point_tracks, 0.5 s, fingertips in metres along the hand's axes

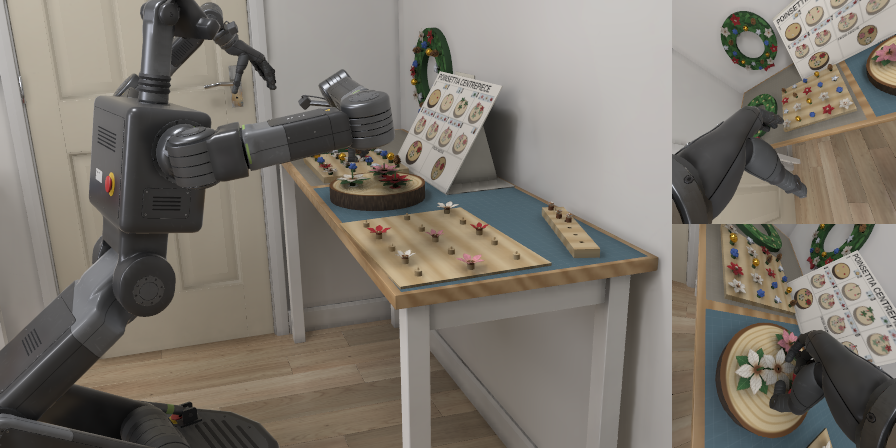R 61 -157 1793, 13 95 28, 41 -31 86, 19, tips 17 22 106, 17 70 108, 6 44 67, -10 42 60, -21 40 54. L -231 -385 2024, 5 95 30, -85 20 -48, 96, tips 15 12 123, 21 -106 124, 4 -106 125, -13 -107 122, -28 -104 102. Base. Camera 501, -5 -95 -30
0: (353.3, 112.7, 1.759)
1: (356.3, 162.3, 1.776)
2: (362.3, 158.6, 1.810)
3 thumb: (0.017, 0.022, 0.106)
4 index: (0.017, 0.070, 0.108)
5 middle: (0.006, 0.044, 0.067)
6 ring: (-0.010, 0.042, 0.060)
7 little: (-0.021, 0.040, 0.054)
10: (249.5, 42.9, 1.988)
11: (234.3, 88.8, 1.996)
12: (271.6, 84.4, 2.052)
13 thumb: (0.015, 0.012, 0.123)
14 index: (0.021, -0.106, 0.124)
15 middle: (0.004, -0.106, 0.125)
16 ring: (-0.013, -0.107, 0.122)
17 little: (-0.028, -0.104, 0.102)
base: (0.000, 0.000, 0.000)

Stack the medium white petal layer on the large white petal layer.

0: (351.3, 113.0, 1.765)
1: (355.7, 161.7, 1.788)
2: (359.3, 159.3, 1.809)
3 thumb: (0.017, 0.023, 0.105)
4 index: (0.017, 0.065, 0.106)
5 middle: (0.006, 0.044, 0.066)
6 ring: (-0.010, 0.042, 0.059)
10: (249.6, 42.9, 1.988)
11: (234.3, 88.8, 1.996)
12: (271.6, 84.4, 2.052)
